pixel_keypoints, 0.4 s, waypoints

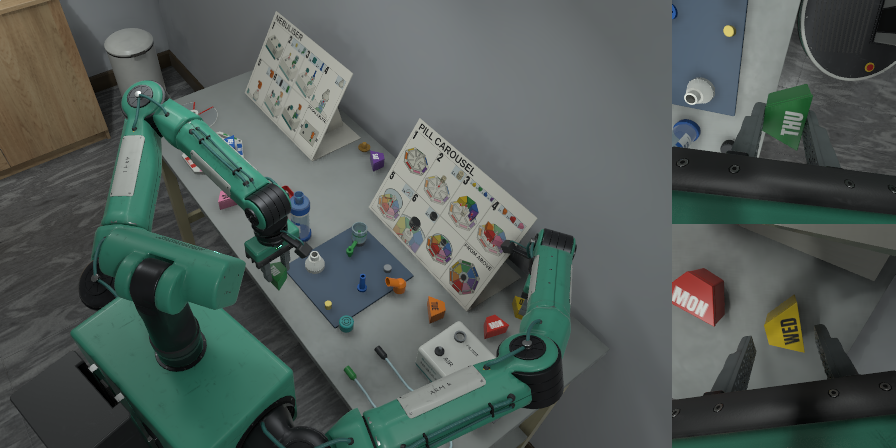R 465 185 1397, -1 65 76, 45 -68 58, 60. L -132 103 1278, 0 66 75, -76 49 -42, 37. Base. Camera 1239, 1 -65 -76

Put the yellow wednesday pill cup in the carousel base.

R699581517682641517690604516 L435516500432575502448560498 B500500500
